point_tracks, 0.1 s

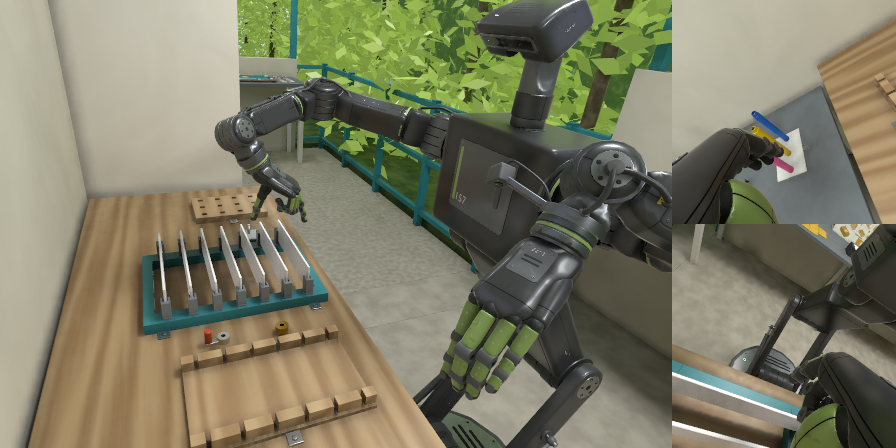R -131 -16 1000, -14 88 46, 98 4 21, 71, tips 15 -12 123, 15 106 123, 6 43 75, -10 40 66, -21 39 60. L 170 144 485, -6 90 43, 80 -21 56, 96, tips 15 12 123, 21 -106 124, 4 -106 125, -13 -107 122, -28 -104 102. Base. Camera 1434, 7 -90 -43
0: (282.7, 167.5, 0.944)
1: (258.6, 215.0, 0.990)
2: (298.2, 216.9, 1.009)
3: (0.015, -0.012, 0.123)
4: (0.015, 0.106, 0.123)
5: (0.006, 0.043, 0.075)
6: (-0.010, 0.040, 0.066)
7: (-0.021, 0.039, 0.060)
10: (511.2, 258.5, 0.433)
11: (515.0, 332.3, 0.518)
12: (451.9, 371.2, 0.453)
13: (0.015, 0.012, 0.123)
14: (0.021, -0.106, 0.124)
15: (0.004, -0.106, 0.125)
16: (-0.013, -0.107, 0.122)
17: (-0.028, -0.104, 0.102)
base: (0.000, 0.000, 0.000)

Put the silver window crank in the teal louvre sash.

0: (273.1, 177.1, 0.902)
1: (244.4, 220.5, 0.958)
2: (284.3, 230.8, 0.960)
3: (0.015, -0.012, 0.124)
5: (0.006, 0.043, 0.074)
10: (511.4, 258.2, 0.433)
11: (515.2, 332.1, 0.517)
12: (452.1, 370.9, 0.453)
